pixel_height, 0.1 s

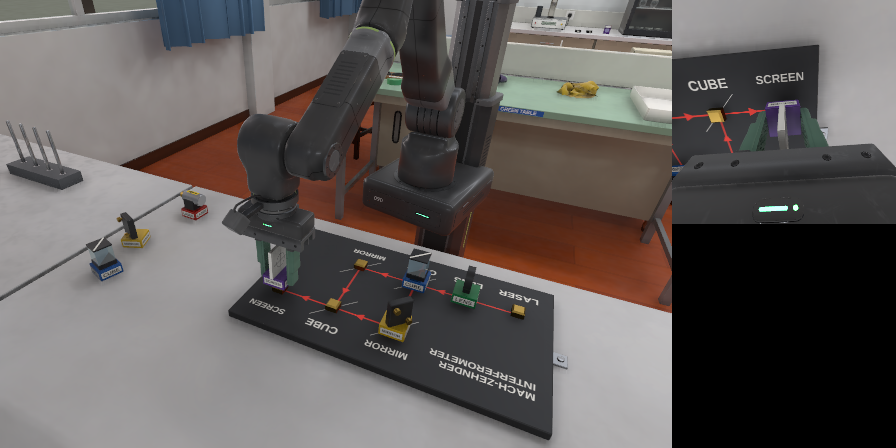R -82 434 538, 0 100 0, -91 0 42, 40. Camera 486, 1 53 85, 100 -3 0

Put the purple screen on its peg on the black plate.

R279273050500500500494
